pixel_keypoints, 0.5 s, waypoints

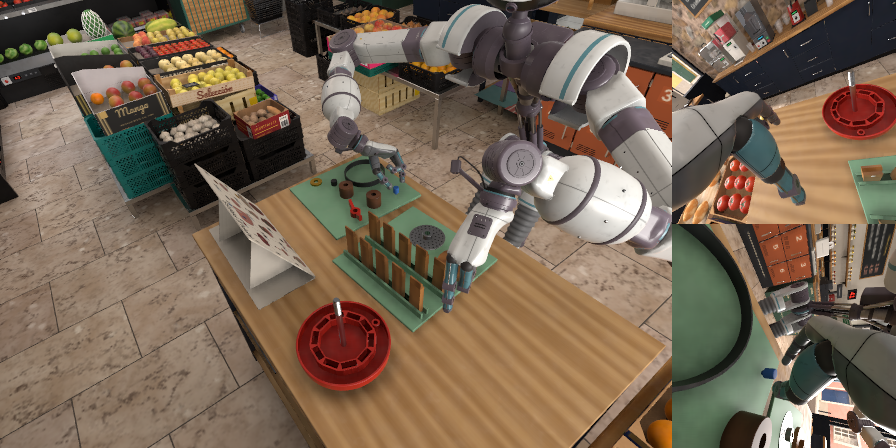R 208 -152 1427, 42 91 4, 86 -41 30, 19, tips 22 30 153, 23 85 154, 9 54 93. L 256 114 826, 9 73 68, 54 -61 58, 85, tips 21 14 152, 22 -129 153, 8 -54 93. Base. Camera 1806, -10 -72 -68

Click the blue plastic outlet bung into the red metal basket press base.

R553379457552430497563427485t500500500i500499500m500500500 L631520500632557498615607502t500500500i501500500m500500500 B500500500
